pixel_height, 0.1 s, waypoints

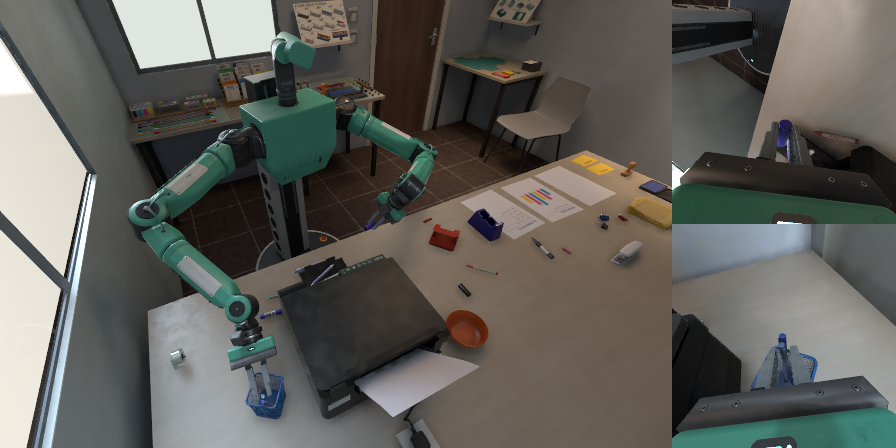R -197 804 288, 29 55 -78, -94 0 -35, 19. L 124 775 867, -56 83 5, 55 42 -72, 17. Base. Camera 927, -1 67 75, 100 2 0

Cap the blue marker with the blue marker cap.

R262391122499500499504 L372223151500500500491 B500500500
